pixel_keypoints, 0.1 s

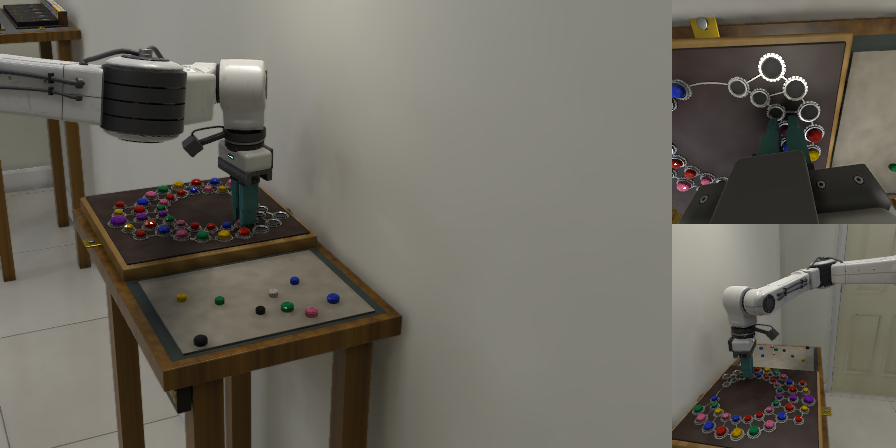R -153 -15 1416, -4 92 40, 58 35 -74, 12. Base. Camera 600, 4 -92 -40

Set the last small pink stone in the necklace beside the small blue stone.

R408384500402477504415492496 B500500500
